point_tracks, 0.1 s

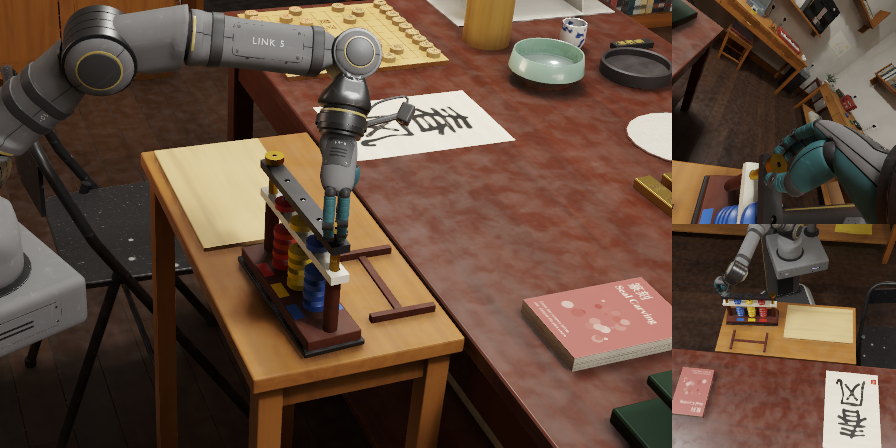R 2 4 1425, -6 85 53, -18 51 -84, 23, tips 13 22 105, 21 57 105, 6 57 106. Base. Camera 944, 6 -85 -53
0: (343.0, 142.3, 1.361)
1: (339.8, 217.3, 1.442)
2: (333.7, 234.5, 1.407)
3: (0.013, 0.022, 0.105)
4: (0.021, 0.057, 0.105)
5: (0.006, 0.057, 0.106)
base: (0.000, 0.000, 0.000)

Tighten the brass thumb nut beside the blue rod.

0: (342.0, 141.7, 1.361)
1: (330.5, 215.9, 1.443)
2: (341.2, 234.6, 1.406)
3: (0.012, 0.020, 0.105)
4: (0.021, 0.058, 0.105)
5: (0.006, 0.059, 0.106)
